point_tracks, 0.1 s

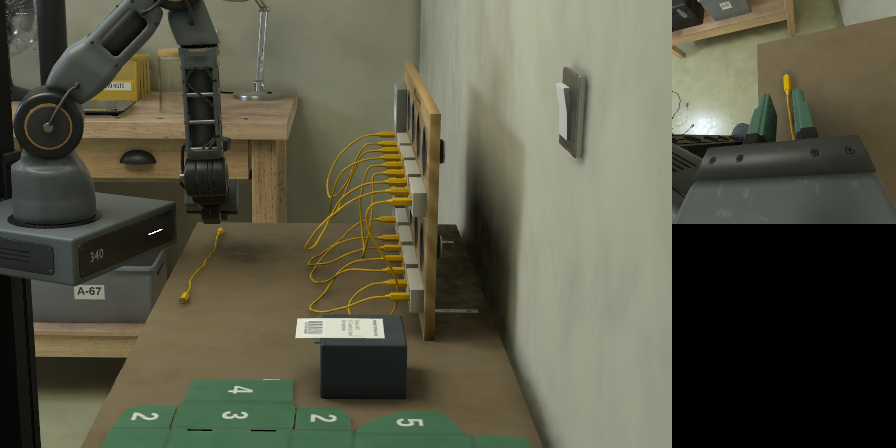R -230 -29 2136, -2 29 96, 100 1 2, 23. Base. Camera 568, 1 -97 -25
0: (208.9, 187.7, 2.022)
1: (203.1, 207.5, 2.136)
2: (225.7, 207.8, 2.137)
base: (0.000, 0.000, 0.000)

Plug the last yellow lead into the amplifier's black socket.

0: (210.0, 188.3, 2.028)
1: (203.5, 208.1, 2.142)
2: (226.1, 208.3, 2.143)
